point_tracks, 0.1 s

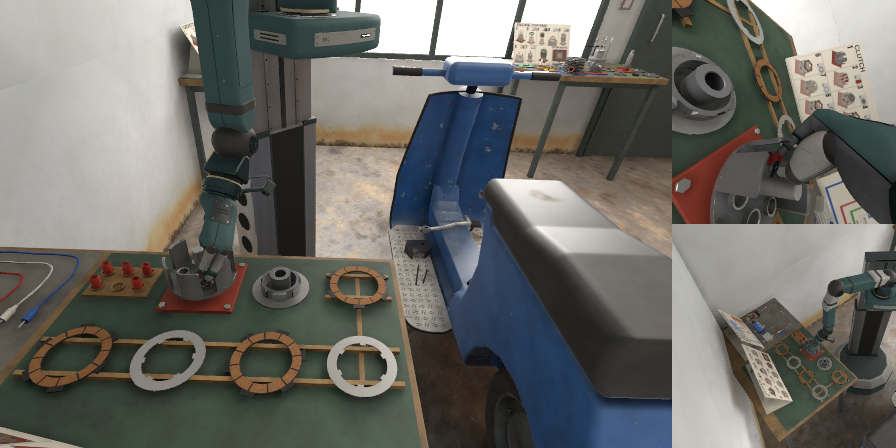R -227 87 651, -42 81 41, 21 53 -82, 3, tips 15 35 124, 16 61 125, 6 44 66. Base. Camera 499, 3 -83 -55
0: (226.0, 216.8, 0.601)
1: (205.8, 268.2, 0.660)
2: (204.8, 276.7, 0.641)
3: (0.015, 0.035, 0.124)
4: (0.016, 0.061, 0.125)
5: (0.006, 0.044, 0.066)
base: (0.000, 0.000, 0.000)

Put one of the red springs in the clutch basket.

0: (226.1, 216.7, 0.601)
1: (205.8, 268.7, 0.659)
2: (205.0, 276.0, 0.642)
3: (0.015, 0.037, 0.123)
4: (0.016, 0.059, 0.124)
